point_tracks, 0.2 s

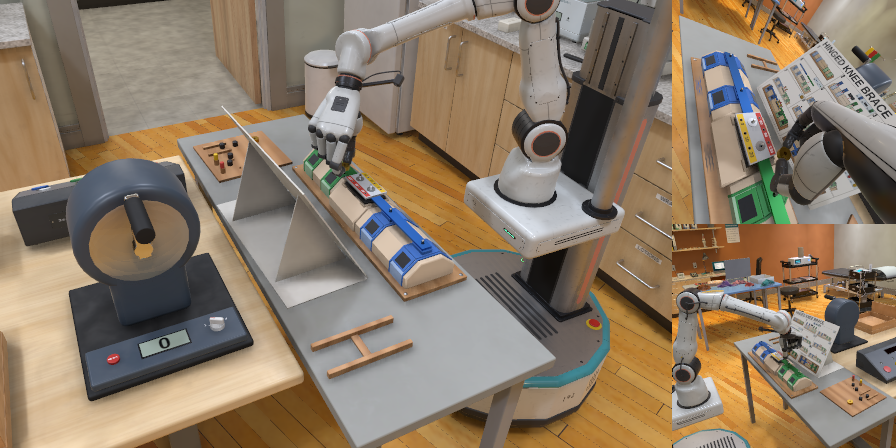R 16 -131 1406, -3 81 59, -35 54 -76, 10, tips 24 44 154, 25 86 156, 9 63 90, -14 60 80, -31 59 72. Base. Camera 825, 2 -81 -59
0: (343.4, 124.8, 1.335)
1: (343.7, 166.7, 1.417)
2: (339.5, 172.4, 1.394)
3: (0.024, 0.044, 0.154)
4: (0.025, 0.086, 0.156)
5: (0.009, 0.063, 0.090)
6: (-0.014, 0.060, 0.080)
7: (-0.031, 0.059, 0.072)
base: (0.000, 0.000, 0.000)

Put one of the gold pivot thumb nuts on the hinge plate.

0: (353.8, 126.8, 1.313)
1: (353.3, 170.4, 1.390)
2: (351.2, 174.4, 1.374)
3: (0.025, 0.048, 0.153)
4: (0.025, 0.081, 0.154)
5: (0.009, 0.063, 0.089)
7: (-0.030, 0.059, 0.072)
